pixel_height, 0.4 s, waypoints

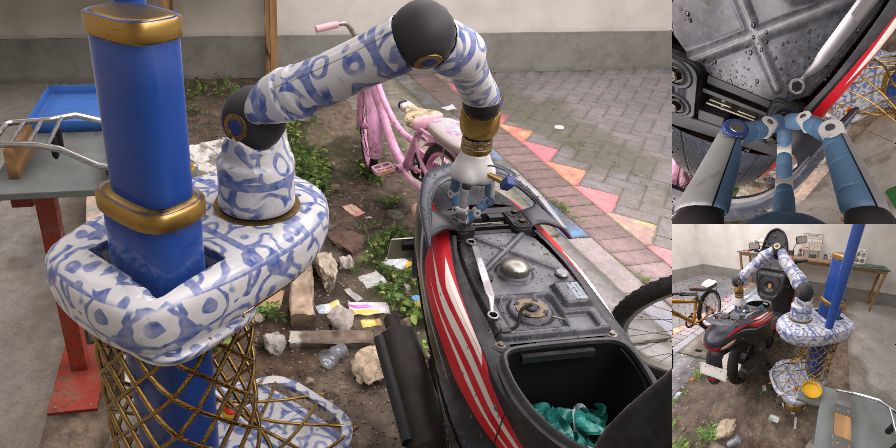R 287 649 1202, 0 100 0, -100 0 -10, 0, tips 0 -6 144, 7 4 144, -7 5 144. Base. Camera 705, 1 49 87, 100 -3 0

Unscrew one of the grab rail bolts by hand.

R465217056500500500521t500487503i509505503m491505503 B500500500
